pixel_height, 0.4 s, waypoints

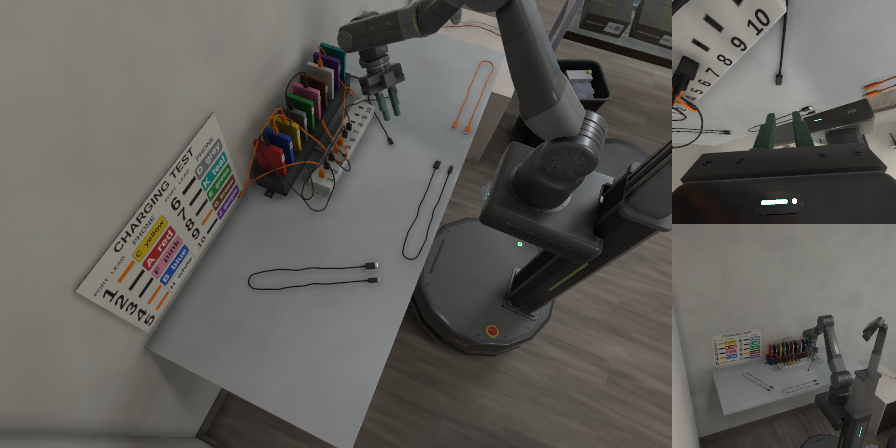R 156 893 801, 33 76 -55, 86 0 51, 24. Base. Camera 991, 0 89 46, 100 0 0

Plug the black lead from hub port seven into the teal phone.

R389125054490525495500 B500500500
